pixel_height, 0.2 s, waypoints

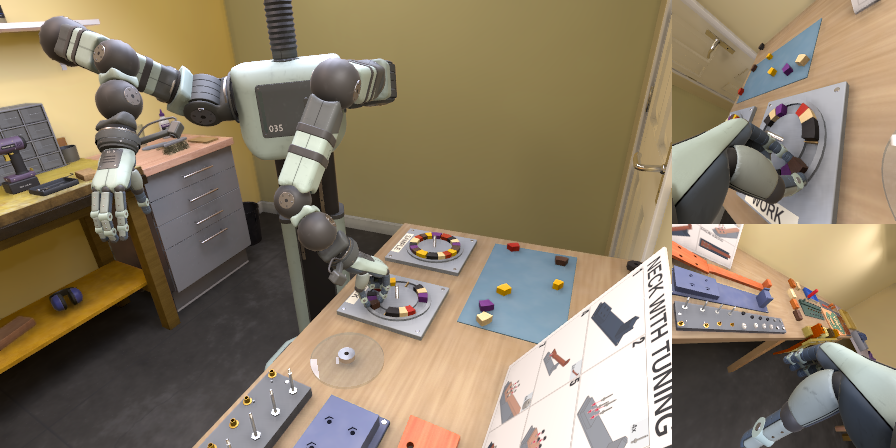R -357 254 602, 0 100 0, 1 0 -100, 81, tips 13 -10 103, 18 89 104, 3 90 105, -11 90 102. L 32 501 671, 0 100 -1, -94 0 -35, 9, tips 13 -23 104, 13 -51 105, 6 -37 53, -9 -36 47. Base. Camera 526, -4 43 90, 100 9 0

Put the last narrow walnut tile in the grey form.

R133220272500500500500 L373299025500500501505t500504500i499494500m500500501r500501501 B500500500
